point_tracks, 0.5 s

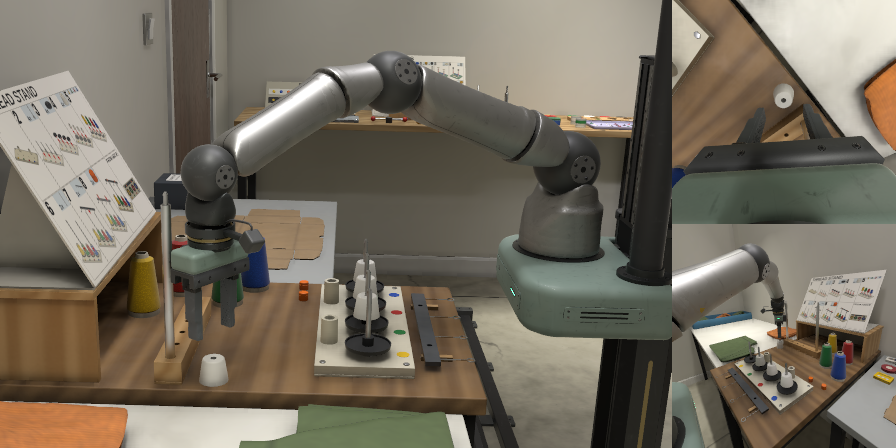R -179 145 1204, -2 96 27, -60 20 -78, 54. Camera 1353, 2 -96 -27
0: (209.5, 243.7, 1.172)
1: (228.9, 315.9, 1.232)
2: (192.1, 331.0, 1.175)

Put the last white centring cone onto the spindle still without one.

0: (210.2, 281.0, 1.186)
1: (229.4, 350.6, 1.246)
2: (193.1, 367.3, 1.189)
